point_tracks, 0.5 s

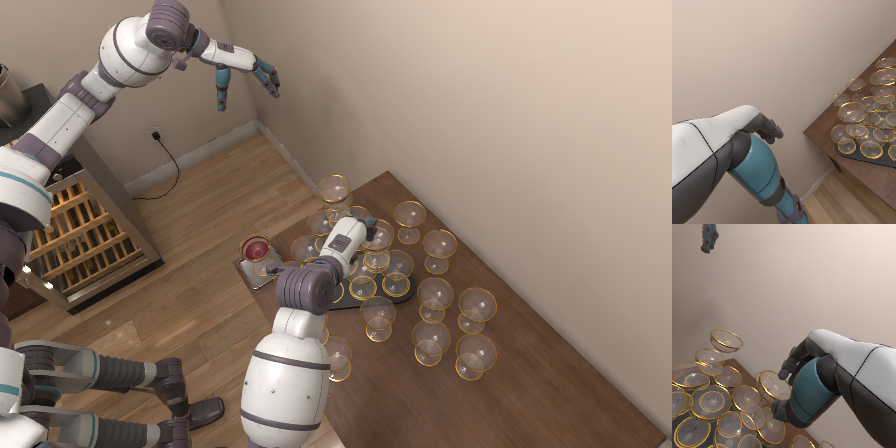R 50 48 1009, 33 18 93, 43 -90 3, 34, tips 21 30 153, 30 85 154, 6 85 154. L -228 -327 1143, 11 57 81, -95 30 -8, 119, tips 21 13 152, 30 -130 154, 6 -130 154. Camera 1123, -11 -57 -81
0: (340.5, 235.7, 0.898)
1: (351.8, 254.6, 1.008)
2: (362.1, 233.2, 1.010)
3: (0.021, 0.030, 0.153)
4: (0.030, 0.085, 0.154)
5: (0.006, 0.085, 0.154)
10: (233.7, 56.1, 1.046)
11: (221.2, 104.1, 1.138)
12: (273.1, 89.6, 1.149)
13: (0.021, 0.013, 0.152)
14: (0.030, -0.130, 0.154)
15: (0.006, -0.130, 0.154)

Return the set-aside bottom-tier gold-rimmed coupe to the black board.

0: (381.5, 276.8, 0.880)
1: (390.5, 293.0, 0.988)
2: (403.8, 272.7, 0.987)
10: (233.8, 56.1, 1.046)
11: (221.2, 104.1, 1.138)
12: (273.1, 89.6, 1.149)
